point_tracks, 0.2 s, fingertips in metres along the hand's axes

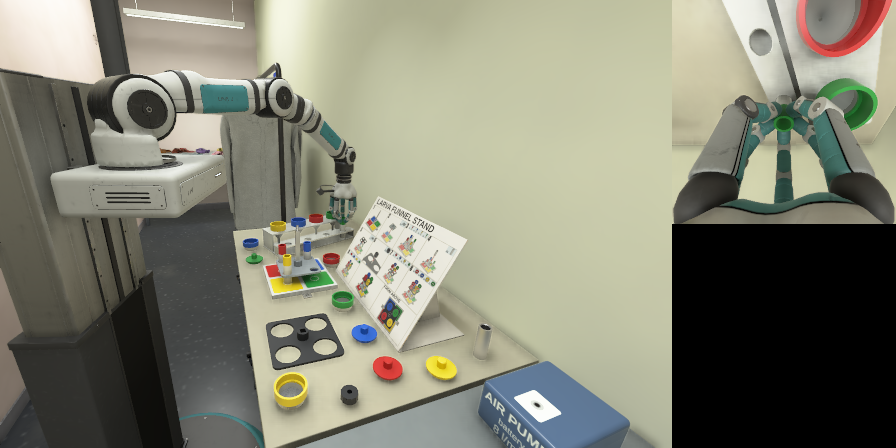R 28 -23 1265, -2 95 32, 57 -25 78, 18, tips 0 -18 146, 17 -5 146, 10 14 146, -10 14 146, -16 -6 146. Base. Camera 473, 2 -95 -32
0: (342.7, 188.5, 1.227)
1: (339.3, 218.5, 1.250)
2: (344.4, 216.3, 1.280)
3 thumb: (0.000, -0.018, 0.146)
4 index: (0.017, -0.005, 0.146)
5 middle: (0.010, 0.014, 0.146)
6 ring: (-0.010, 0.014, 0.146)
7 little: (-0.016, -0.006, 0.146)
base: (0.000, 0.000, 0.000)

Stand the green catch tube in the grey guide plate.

0: (342.7, 188.5, 1.227)
1: (340.3, 218.0, 1.255)
2: (343.5, 216.6, 1.274)
3 thumb: (0.000, -0.008, 0.141)
4 index: (0.003, -0.001, 0.137)
5 middle: (0.001, 0.002, 0.138)
6 ring: (-0.002, 0.002, 0.138)
7 little: (-0.002, -0.001, 0.137)
